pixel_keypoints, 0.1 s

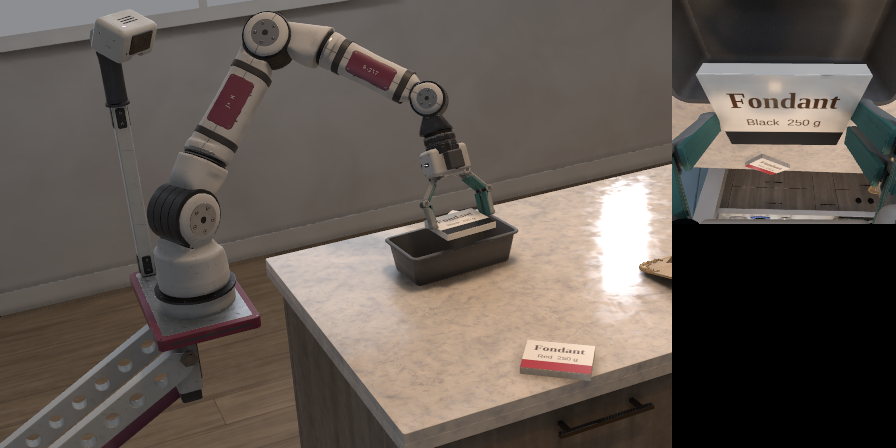R 246 -8 1821, 25 97 -2, 90 -23 36, 110. Camera 834, -8 -92 -39

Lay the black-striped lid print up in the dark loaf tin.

R602412515590509516643488514
